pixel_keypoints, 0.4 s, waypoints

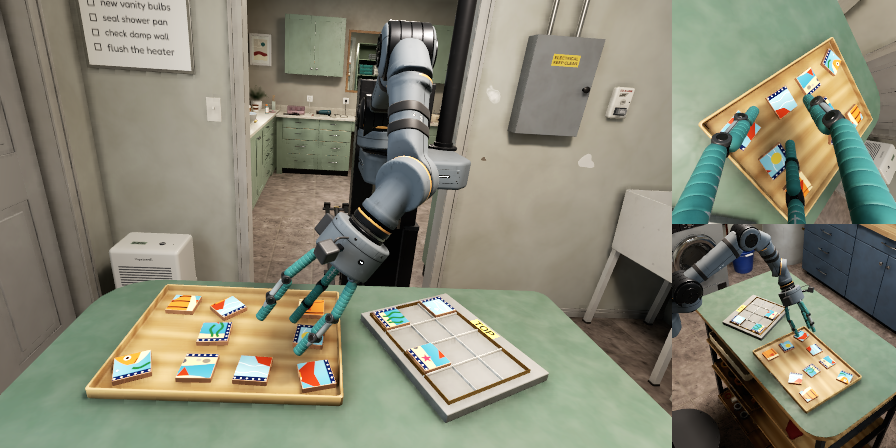R -79 163 593, -62 76 18, -76 -52 -39, 76. Base. Camera 475, 6 -93 -37

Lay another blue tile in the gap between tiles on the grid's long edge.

R402595476386691484333648500
